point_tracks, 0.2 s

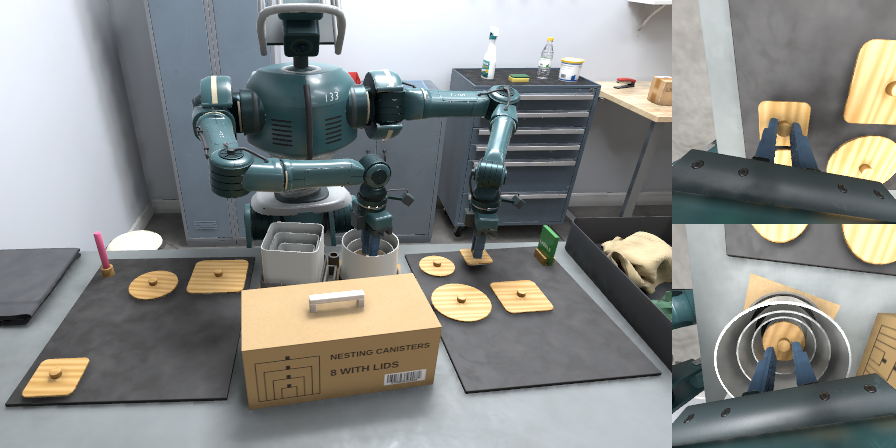R 81 67 1117, 0 87 49, 43 45 -78, 23. L 358 68 1189, 0 87 49, -7 49 -87, 18. Base. Camera 696, 0 -87 -49
0: (370.9, 206.2, 1.058)
1: (364.4, 246.5, 1.134)
2: (373.3, 255.5, 1.100)
10: (483.4, 207.8, 1.130)
11: (477.3, 253.9, 1.173)
12: (474.5, 245.7, 1.206)
base: (0.000, 0.000, 0.000)

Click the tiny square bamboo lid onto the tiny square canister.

0: (371.3, 186.8, 1.032)
1: (364.6, 229.3, 1.108)
2: (373.7, 238.0, 1.074)
10: (479.0, 192.5, 1.108)
11: (472.6, 239.1, 1.154)
12: (470.6, 233.0, 1.179)
